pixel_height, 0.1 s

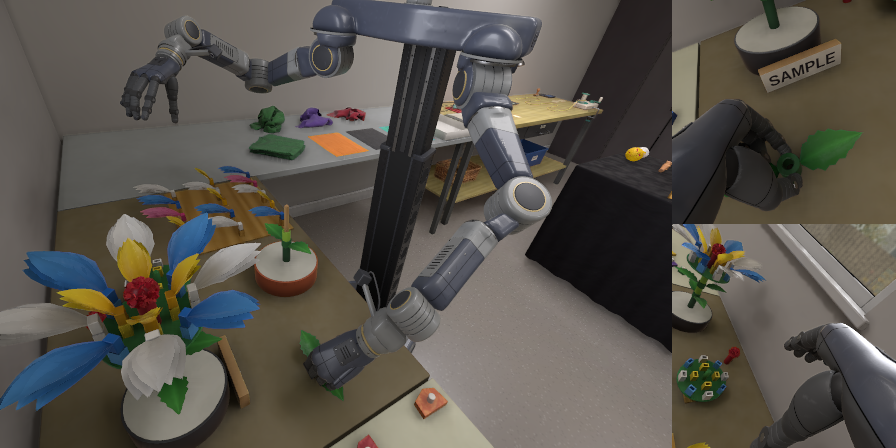R -391 261 767, -5 94 -34, -16 -34 -93, 96, tips 15 -12 123, 21 106 124, 4 106 125, -13 107 122, -28 104 102. L 22 605 378, -20 93 32, 85 0 53, 10, tips 15 -28 124, 16 -64 125, 7 -44 70, -10 -40 62, -21 -39 56. Base. Camera 625, 5 57 82, 100 -9 0

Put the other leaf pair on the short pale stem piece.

R159115365500500500500t500500500i500500500r500500500 L318349050500510500490t501490498i501510498m500500497r500500497l501499499
